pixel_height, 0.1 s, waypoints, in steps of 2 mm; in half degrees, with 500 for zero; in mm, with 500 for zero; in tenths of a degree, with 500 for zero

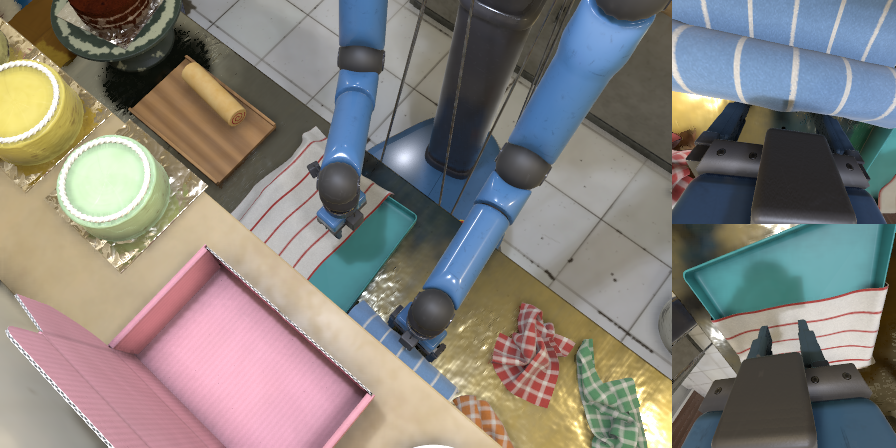R -46 1150 398, 0 100 0, -69 0 -73, 40. L 95 1242 165, -10 99 -10, -72 0 69, 94. Base. Camera 2078, -5 94 33, 100 5 0

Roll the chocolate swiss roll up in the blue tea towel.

R343223464 L409341418501500499500 B500500500
